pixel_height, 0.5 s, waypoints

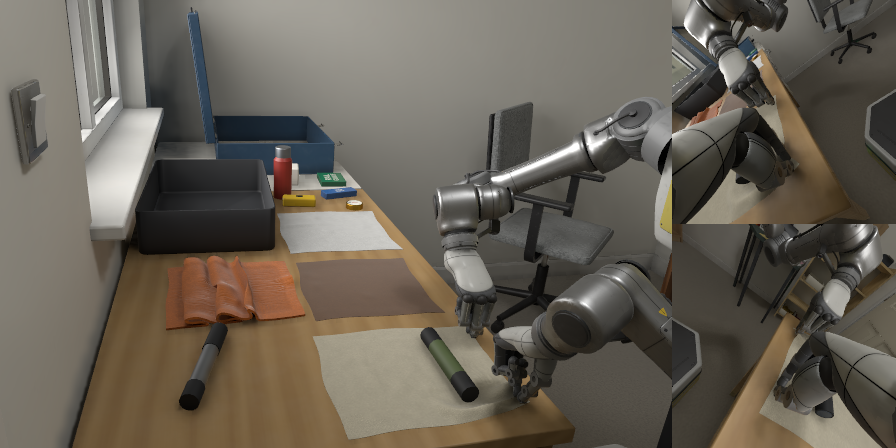R 276 534 869, 0 100 0, 19 0 -98, 0, tips 18 43 132, 18 57 133, 7 47 78, -11 44 70. L 311 538 697, 0 100 0, 29 0 -96, 0, tips 18 -44 131, 18 -58 132, 7 -47 69, -11 -45 61. Base. Camera 551, 2 36 93, 100 -5 0

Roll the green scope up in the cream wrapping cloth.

R472330017t499498502i499503503m500500502r500500502 L517391012t504467483i506531483m500499499r500499499
